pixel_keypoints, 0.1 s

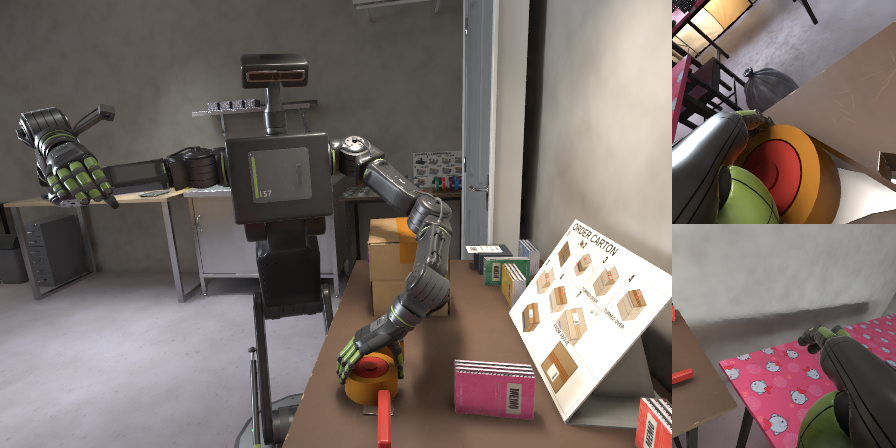R -377 -31 682, 53 83 17, 40 -7 -91, 96, tips 15 -36 106, 21 129 107, 4 130 108, -13 131 104, -31 125 84. L 79 305 823, 6 97 25, 99 -3 -12, 96, tips 15 4 124, 21 -112 118, 4 -111 124, -12 -109 121, -28 -105 101. Base. Camera 528, -7 -97 -23

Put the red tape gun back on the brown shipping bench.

R234380500t500500500i500500500m500500500r500500500l500500500 L535644501564722502512722500t495464499i497515505m500526502r504516504l500500500
